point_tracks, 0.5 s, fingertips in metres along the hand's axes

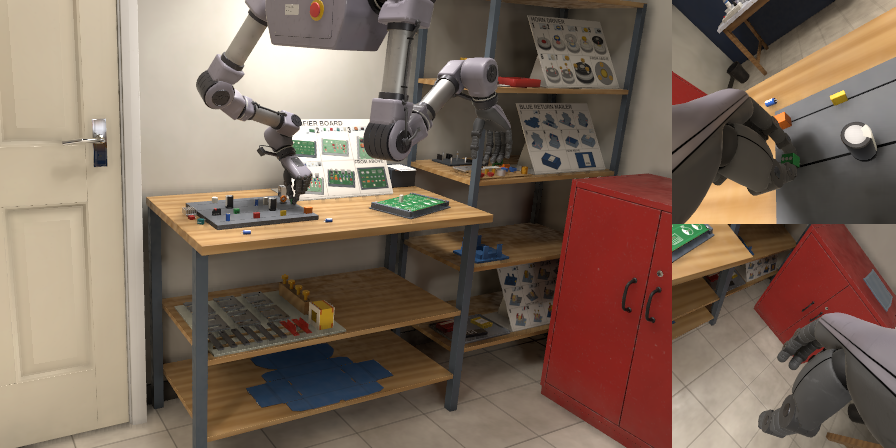R 386 -180 1749, -17 98 9, 68 5 73, 60, tips 15 9 125, 24 84 126, 5 84 125, -14 85 122, -36 84 110. L -137 -81 2164, -7 96 28, -74 -23 63, 0, tips 13 -37 124, 21 -56 125, 5 -44 64, -12 -42 57, -27 -39 53. Base. Camera 564, 6 -96 -27
0: (489.9, 109.3, 1.739)
1: (473.4, 152.8, 1.720)
2: (489.2, 156.6, 1.779)
3 thumb: (0.015, 0.009, 0.125)
4 index: (0.024, 0.084, 0.126)
5 middle: (0.005, 0.084, 0.125)
6 ring: (-0.014, 0.085, 0.122)
7 little: (-0.036, 0.084, 0.110)
10: (294.9, 162.0, 2.131)
11: (290.9, 197.6, 2.171)
12: (295.2, 198.9, 2.158)
13 thumb: (0.013, -0.037, 0.124)
14 index: (0.021, -0.056, 0.125)
15 middle: (0.005, -0.044, 0.064)
16 ring: (-0.012, -0.042, 0.057)
17 little: (-0.027, -0.039, 0.053)
base: (0.000, 0.000, 0.000)

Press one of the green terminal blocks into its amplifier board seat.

0: (489.7, 109.3, 1.740)
1: (473.2, 152.8, 1.721)
2: (489.1, 156.6, 1.779)
6 ring: (-0.015, 0.086, 0.122)
10: (305.1, 153.5, 2.146)
11: (300.8, 188.8, 2.187)
12: (305.5, 190.0, 2.176)
13 thumb: (0.018, -0.056, 0.117)
14 index: (0.019, -0.037, 0.116)
15 middle: (0.005, -0.045, 0.063)
16 ring: (-0.012, -0.042, 0.056)
17 little: (-0.027, -0.039, 0.052)
